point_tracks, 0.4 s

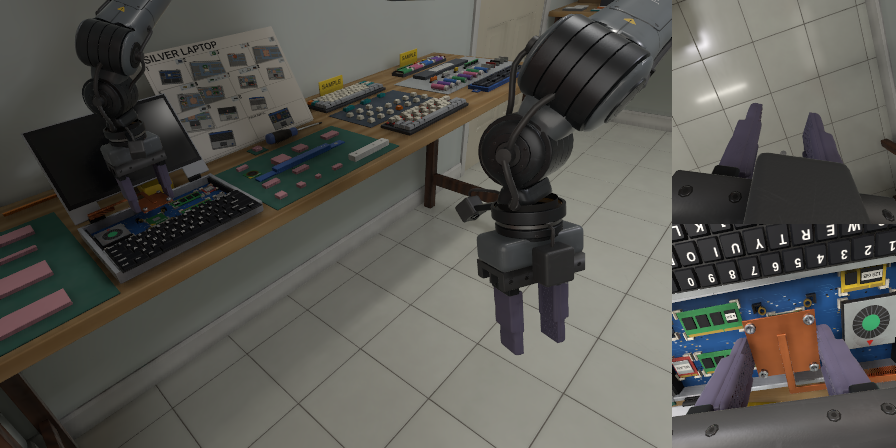R -370 -52 840, 9 83 55, -71 44 -55, 59. L 219 122 468, 16 95 27, -96 21 -18, 41. Base. Camera 446, -8 -83 -55
0: (128.7, 140.9, 0.774)
1: (168.7, 189.2, 0.861)
2: (131.2, 205.2, 0.818)
10: (527.4, 230.8, 0.435)
11: (507.1, 339.4, 0.462)
12: (555.0, 325.2, 0.473)
base: (0.000, 0.000, 0.000)

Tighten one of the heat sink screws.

0: (126.5, 141.6, 0.773)
1: (165.2, 190.6, 0.859)
2: (130.1, 205.3, 0.819)
10: (527.4, 231.0, 0.435)
11: (507.0, 339.5, 0.463)
12: (554.9, 325.3, 0.473)
